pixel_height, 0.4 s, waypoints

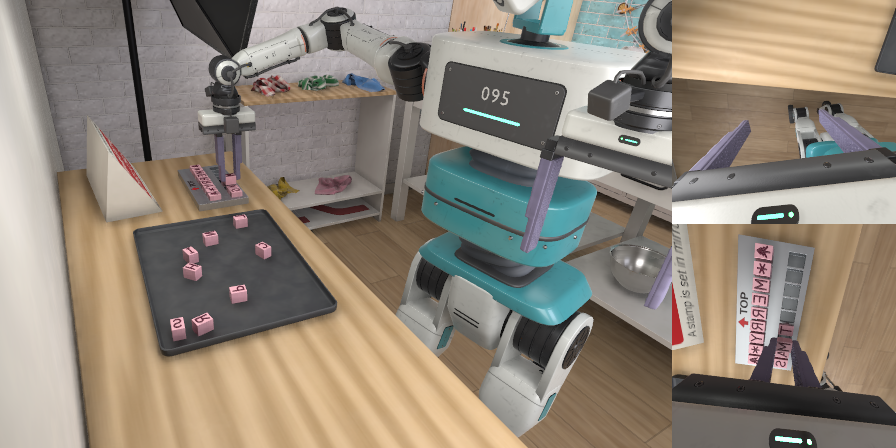R -244 475 1112, 0 100 0, 88 0 48, 27. L 304 275 443, 0 100 0, -68 0 73, 128. Base. Camera 530, 3 48 88, 100 -6 0

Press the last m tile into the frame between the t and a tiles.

R229180037500500500473 L587264255
